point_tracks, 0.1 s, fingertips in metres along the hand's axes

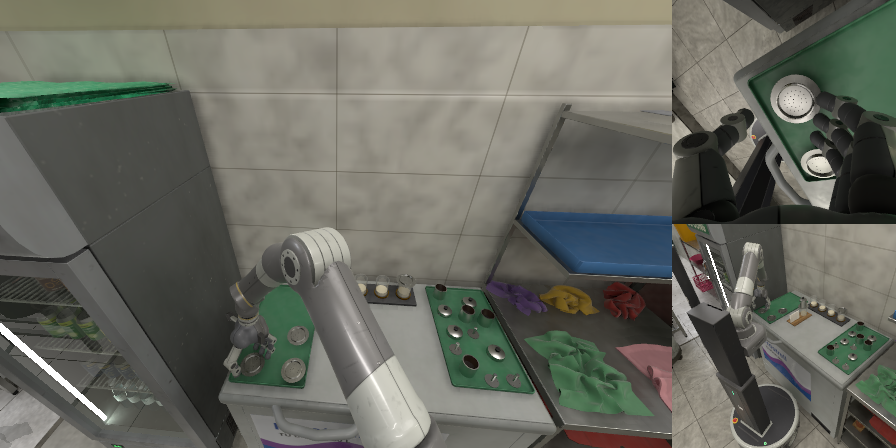R -289 456 840, -11 91 39, 56 -27 79, 80, tips 0 -53 176, 30 50 178, 0 50 178, -30 51 178. Base. Camera 901, 0 -84 -53
0: (248.1, 331.8, 0.794)
1: (236.2, 369.1, 0.801)
2: (260.8, 348.4, 0.880)
3 thumb: (0.000, -0.053, 0.176)
4 index: (0.030, 0.050, 0.178)
5 middle: (0.000, 0.050, 0.178)
6 ring: (-0.030, 0.051, 0.178)
base: (0.000, 0.000, 0.000)

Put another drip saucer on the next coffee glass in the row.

0: (249.3, 335.1, 0.805)
1: (237.4, 372.0, 0.812)
2: (261.8, 351.1, 0.891)
3 thumb: (0.000, -0.054, 0.176)
5 middle: (0.000, 0.051, 0.178)
